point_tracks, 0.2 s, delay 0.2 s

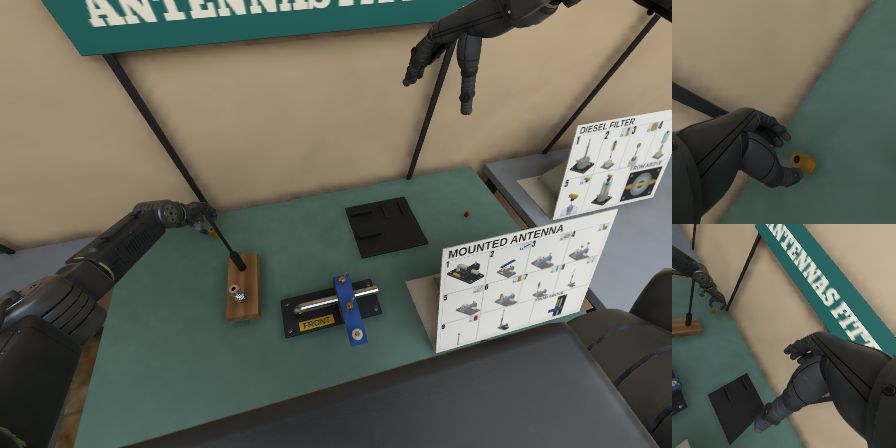R 141 -186 363, -1 58 82, -63 -64 44, 81, tips 13 -10 103, 18 89 104, 3 90 105, -11 90 102, -24 88 86. L -390 2 795, 0 57 82, -11 81 -57, 38, tips 12 -14 105, 20 -65 106, 5 -65 105, -8 -34 56, -18 -33 50. Base. Head -14 55. Camera 710, 0 -57 -82
0: (473.5, -25.5, 0.265)
1: (466.2, 106.4, 0.341)
2: (408.5, 76.9, 0.386)
3: (0.013, -0.010, 0.103)
4: (0.018, 0.089, 0.104)
5: (0.003, 0.090, 0.105)
6: (-0.011, 0.090, 0.102)
7: (-0.024, 0.088, 0.086)
10: (190.2, 198.3, 0.696)
11: (204.4, 231.7, 0.778)
12: (211.7, 216.2, 0.811)
13: (0.012, -0.014, 0.105)
14: (0.020, -0.065, 0.106)
15: (0.005, -0.065, 0.105)
16: (-0.008, -0.034, 0.056)
17: (-0.018, -0.033, 0.050)
base: (0.000, 0.000, 0.000)
head: (-0.243, 0.958)

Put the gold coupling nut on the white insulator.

0: (473.5, -25.4, 0.265)
1: (466.2, 106.4, 0.341)
2: (408.6, 76.9, 0.386)
10: (194.4, 204.9, 0.720)
11: (207.7, 236.7, 0.801)
12: (214.7, 221.4, 0.835)
15: (0.005, -0.064, 0.105)
